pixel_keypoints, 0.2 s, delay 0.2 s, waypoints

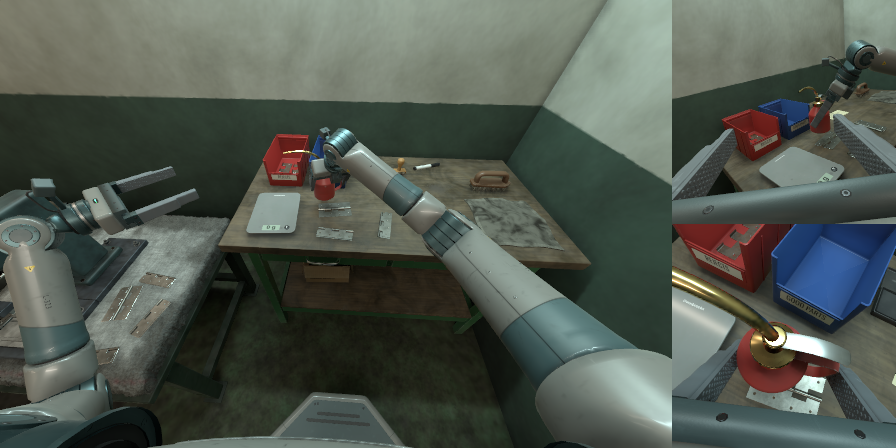R -32 -145 815, -17 19 97, 96 -21 20, 102. L -390 -102 559, 68 -48 56, 73 50 -47, 128. Camera 590, 0 -69 -72

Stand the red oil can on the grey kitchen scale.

R462424487445450485475439490 L286468499357457499333421499
